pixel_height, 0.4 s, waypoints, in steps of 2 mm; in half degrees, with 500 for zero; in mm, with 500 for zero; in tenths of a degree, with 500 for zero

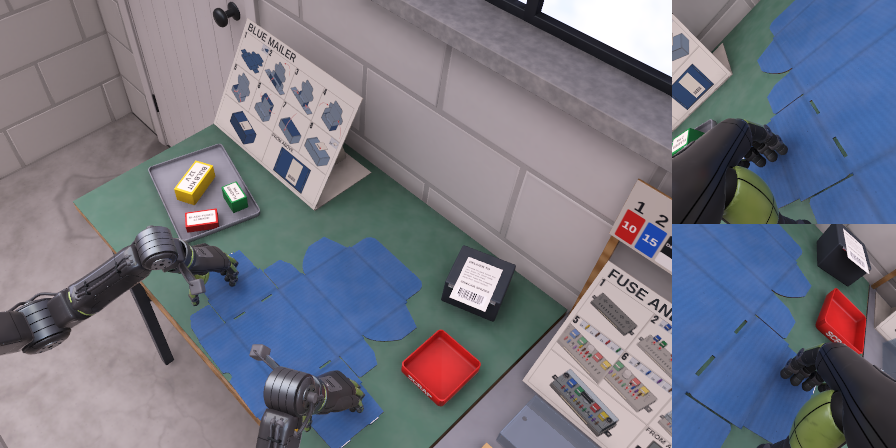R -21 1120 476, -8 99 -12, 74 14 66, 73, tips 15 3 125, 21 91 125, 4 91 125, -12 91 122, -27 93 108. L -260 1119 742, -11 99 -6, -74 -12 -66, 73, tips 15 -3 124, 21 -91 125, 4 -91 125, -12 -91 122, -28 -93 108. Base. Camera 2012, 0 77 64, 100 0 0

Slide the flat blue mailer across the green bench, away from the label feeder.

R353388447501506499501t500500500i500500500m500500500r500500500l500501500 L239262450500504500499t500500500i500500500m500500500r500500500l500499500 B500500500
